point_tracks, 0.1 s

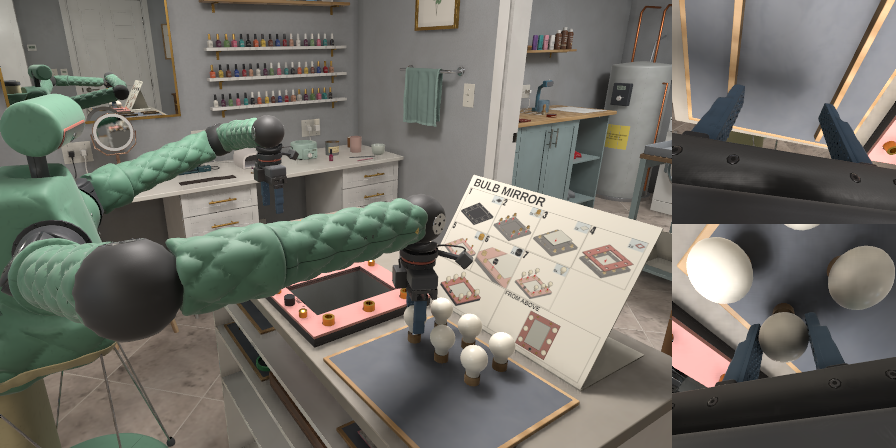R 154 186 927, 1 94 35, 9 34 -93, 43. L -180 -54 1364, 2 94 35, 53 29 -80, 78. Base. Camera 552, -2 -94 -35
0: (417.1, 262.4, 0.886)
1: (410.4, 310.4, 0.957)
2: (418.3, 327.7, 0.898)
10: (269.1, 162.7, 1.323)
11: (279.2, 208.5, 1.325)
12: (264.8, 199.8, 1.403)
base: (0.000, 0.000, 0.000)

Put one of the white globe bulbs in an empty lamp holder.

0: (412.0, 248.6, 0.896)
1: (406.3, 297.7, 0.964)
2: (413.1, 312.5, 0.911)
10: (268.8, 162.6, 1.322)
11: (279.0, 208.4, 1.324)
12: (264.6, 199.7, 1.403)
